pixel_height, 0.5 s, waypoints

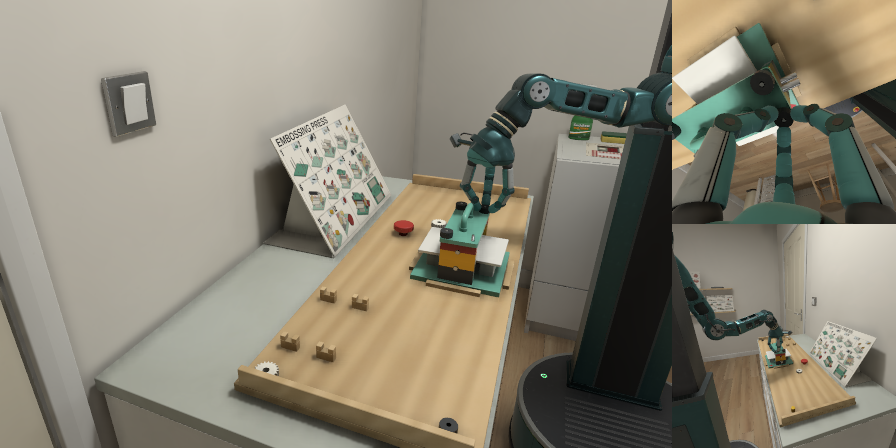R 316 389 947, 1 100 0, 99 -1 17, 19, tips 0 -17 153, 16 9 153, -16 9 154. Base. Camera 528, 0 42 91, 100 1 0

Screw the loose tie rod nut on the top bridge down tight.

R485199146500479500514t500492497i506504498m495503497 B500500500
